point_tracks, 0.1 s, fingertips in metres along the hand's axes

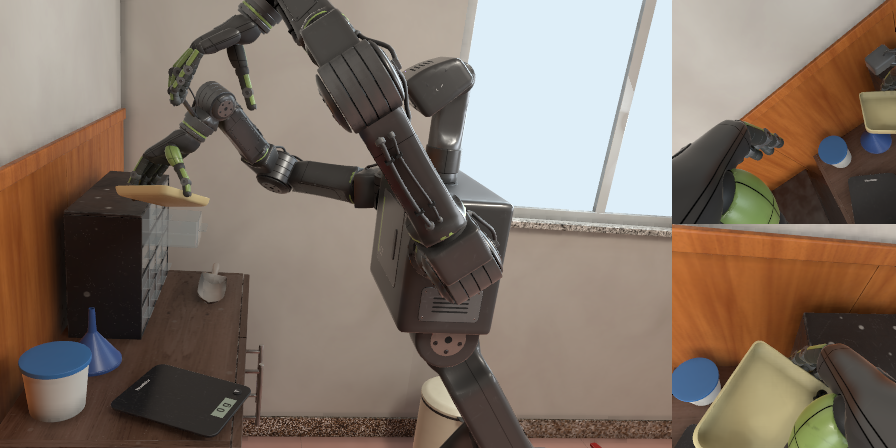R -358 -61 1165, -4 98 -17, -95 1 30, 96, tips 15 -19 120, 21 113 121, 4 109 122, -13 110 120, -28 104 102. L -197 -201 940, -10 95 29, 99 6 15, 96, tips 15 12 123, 21 -106 124, 4 -106 125, -13 -107 122, -28 -104 102. Camera 686, 10 -95 -29
0: (162.9, 135.6, 1.186)
1: (182.4, 191.9, 1.148)
2: (132.8, 193.4, 1.183)
3 thumb: (0.015, -0.019, 0.120)
4 index: (0.021, 0.113, 0.121)
5 middle: (0.004, 0.109, 0.122)
6 ring: (-0.013, 0.110, 0.120)
7 little: (-0.028, 0.104, 0.102)
10: (216.6, 21.3, 0.905)
11: (249.8, 102.2, 0.948)
12: (177.1, 95.9, 0.931)
13 thumb: (0.015, 0.012, 0.123)
14 index: (0.021, -0.106, 0.124)
15 middle: (0.004, -0.106, 0.125)
16 ring: (-0.013, -0.107, 0.122)
17 little: (-0.028, -0.104, 0.102)

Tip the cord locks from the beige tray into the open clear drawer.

0: (164.2, 133.8, 1.199)
1: (183.3, 187.6, 1.154)
2: (133.8, 190.9, 1.188)
3 thumb: (0.011, -0.003, 0.123)
4 index: (0.021, 0.094, 0.126)
5 middle: (0.005, 0.102, 0.124)
6 ring: (-0.012, 0.099, 0.123)
10: (217.2, 20.8, 0.905)
11: (250.3, 101.7, 0.949)
12: (177.6, 95.3, 0.931)
